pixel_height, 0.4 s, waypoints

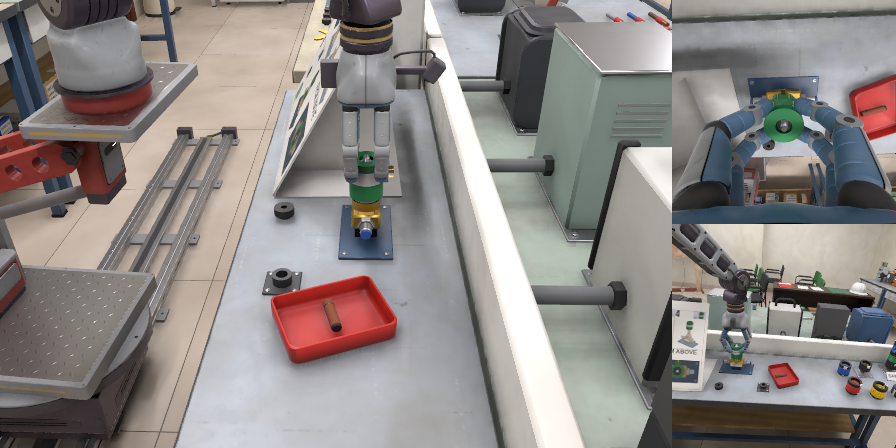R 30 359 692, 1 100 -1, -5 -1 -100, 22, tips 19 -19 146, 18 19 146, -18 20 146, -18 -20 146. Base. Camera 463, -1 54 84, 100 2 0

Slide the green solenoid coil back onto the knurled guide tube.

R366166100500500500508t500495500i500505500m500505500r500495500 B500500500
